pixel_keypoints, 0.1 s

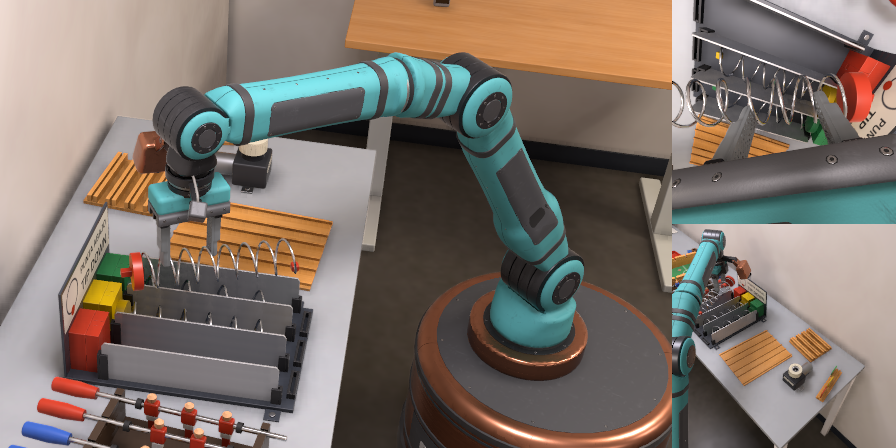R -222 42 1641, -9 81 58, -89 19 -41, 64. Base. Camera 2013, 9 -81 -58

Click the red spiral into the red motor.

R346455488368551485321558494 B500500500
